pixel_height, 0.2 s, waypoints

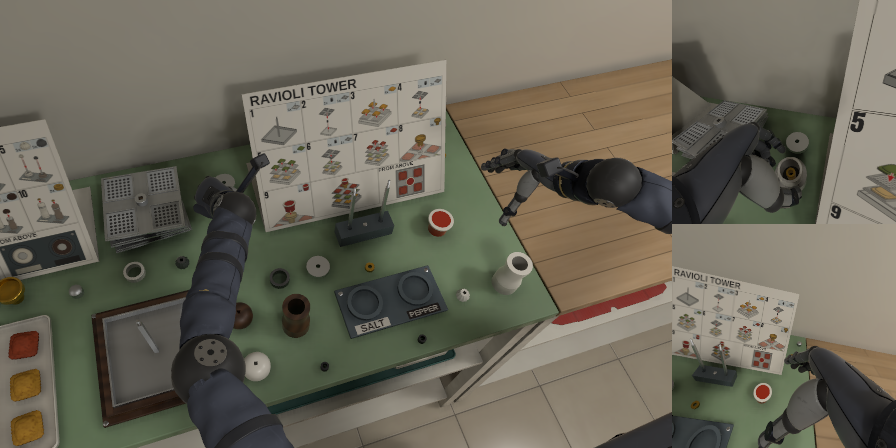R 352 793 563, -42 91 -4, -10 0 100, 96, tips 15 -12 123, 21 106 124, 4 106 125, -13 107 122, -28 104 102. L -152 969 642, 24 89 38, 85 -1 -53, 35, tips 15 -13 124, 15 -81 125, 6 -44 75, -10 -40 66, -21 -39 59. Base. Camera 1015, 6 85 52, 100 -7 0

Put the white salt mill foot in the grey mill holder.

R496191223t500500500i500500500m500500500r500500500l500500500 L231199037500500500501t499500500i500500500m500500500r500500500l501500500
